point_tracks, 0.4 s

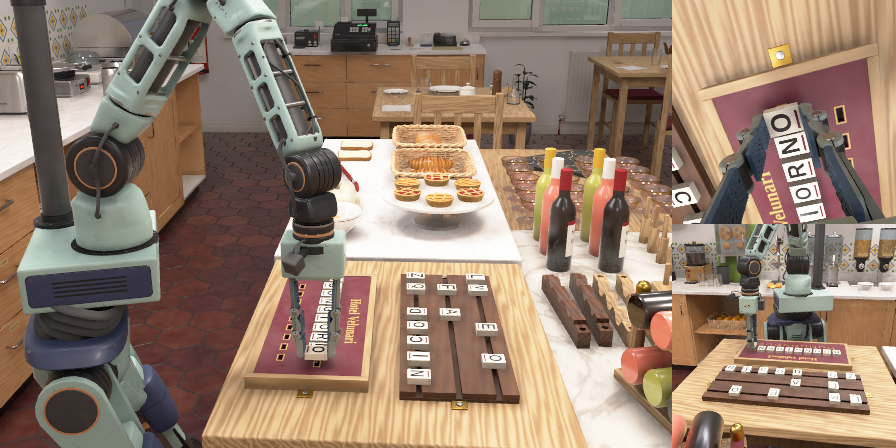R -31 189 1227, 2 95 32, -100 -1 8, 35. Base. Camera 629, -1 -95 -33
0: (313.6, 272.0, 1.189)
1: (332.5, 342.1, 1.225)
2: (298.4, 341.3, 1.229)
base: (0.000, 0.000, 0.000)

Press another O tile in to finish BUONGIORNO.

0: (314.3, 275.2, 1.191)
1: (330.3, 345.0, 1.227)
2: (301.8, 344.3, 1.231)
